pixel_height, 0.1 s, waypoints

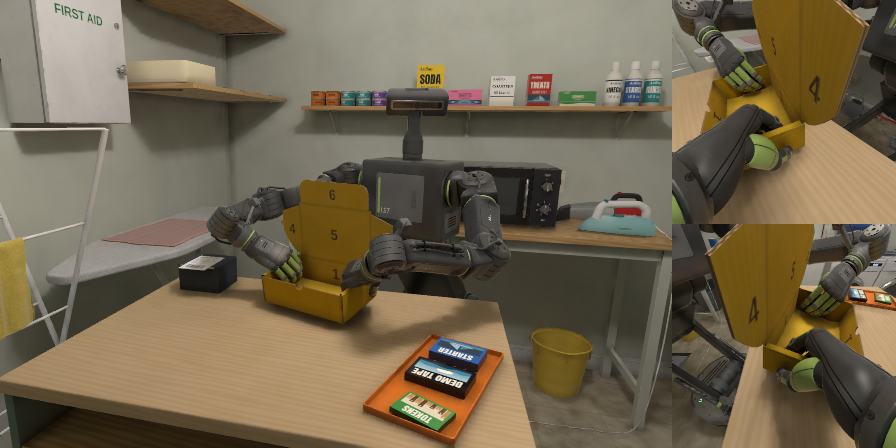R -116 385 1147, 35 81 47, 85 -6 -53, 7, tips 15 45 123, 21 66 125, 4 68 125, -13 65 121, -28 66 109. L 84 387 1018, 29 81 50, 81 6 -58, 5, tips 14 -41 123, 21 -61 125, 4 -61 124, -13 -60 121, -28 -59 109. Base. Camera 445, 0 21 98, 100 -1 0

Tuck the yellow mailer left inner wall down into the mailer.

R290272059501500500493t501507497i500494499m500499499r500498500l500499500 L368291057501499500495t502489496i499509497m500501499r500502499l500500500 B500500500
